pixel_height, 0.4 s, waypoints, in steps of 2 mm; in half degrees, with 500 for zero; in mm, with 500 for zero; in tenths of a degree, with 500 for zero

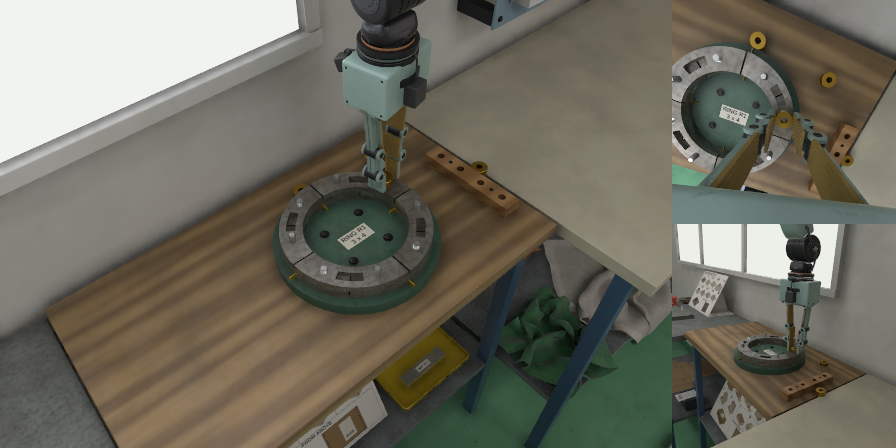R 52 684 732, -1 100 0, 61 0 79, 31. Base. Camera 1585, -4 74 67, 100 5 0

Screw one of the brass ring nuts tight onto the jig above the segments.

R383171450500500499515 B500500500
